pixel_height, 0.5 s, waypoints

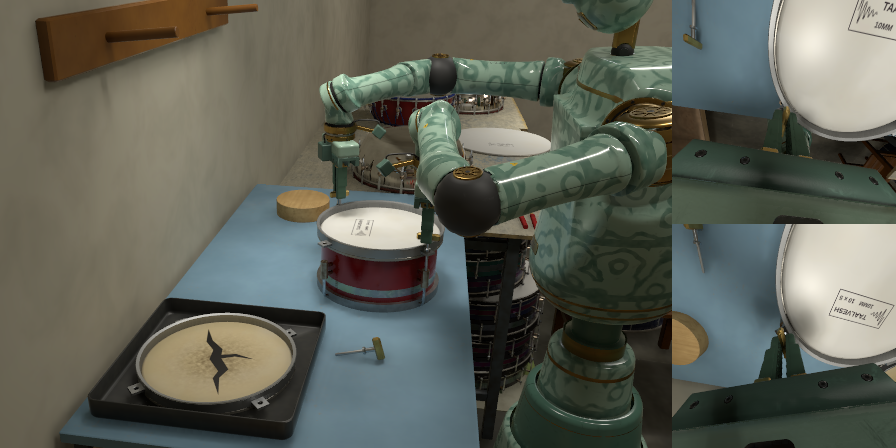R 18 489 1341, 1 100 -1, 33 -1 -94, 7. L 180 491 1118, 1 100 1, 21 -1 98, 7. Base. Camera 649, 1 39 92, 100 -2 0

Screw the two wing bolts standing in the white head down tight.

R339191158503635499493 L427234158502635501493 B500501500
